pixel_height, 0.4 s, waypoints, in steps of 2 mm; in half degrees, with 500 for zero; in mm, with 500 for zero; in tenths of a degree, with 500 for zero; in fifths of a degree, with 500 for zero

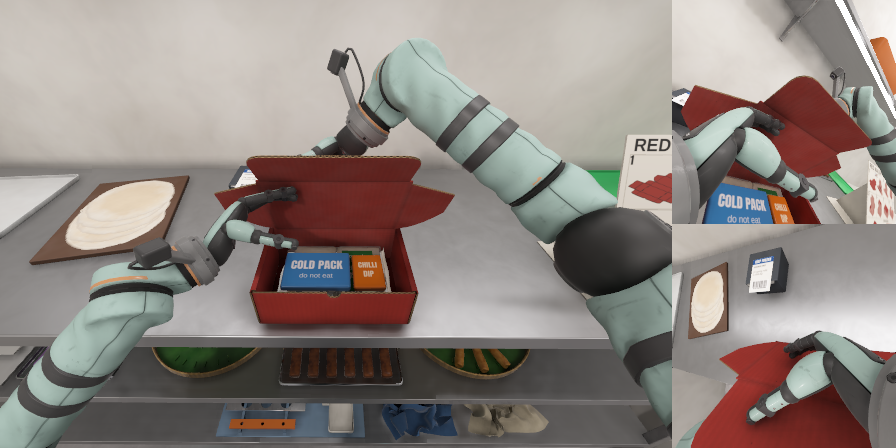R -57 208 370, -80 39 -46, 1 78 63, 81, tips 17 -11 103, 18 89 104, 3 90 105. L -64 227 307, 99 1 14, 13 17 -98, 81, tips 13 10 103, 18 -87 105, 3 -86 106. Base. Head 0 24. Camera 1282, 0 62 79, 100 0 0

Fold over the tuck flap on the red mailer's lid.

R296191531519487488499t492500500i500501499m500500500 L289212529500500500500t500501500i500496498m501495499 B500499500
